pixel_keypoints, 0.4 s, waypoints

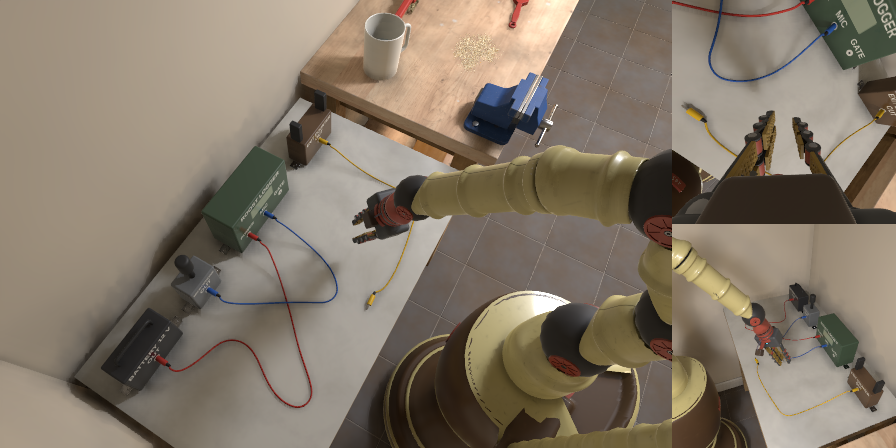R 59 11 1105, -31 21 93, -30 -95 11, 27. Base. Camera 1087, 1 -46 -89

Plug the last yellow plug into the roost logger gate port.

R546551469544590465530567473 B500500500
